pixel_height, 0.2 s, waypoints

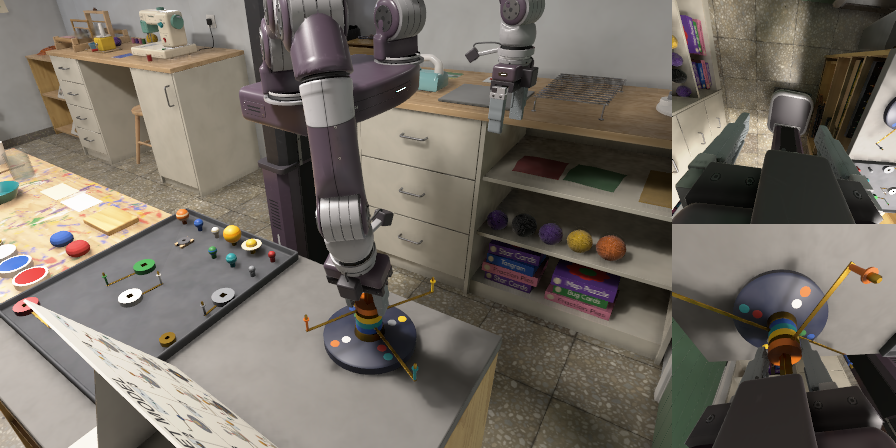R 24 524 607, 14 94 30, -90 0 43, 47. L 353 339 969, 0 100 0, -67 0 -74, 94. Base. Camera 621, -3 51 86, 100 6 0

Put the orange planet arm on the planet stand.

R366304089500500500490 L505119283500500500500 B500500500
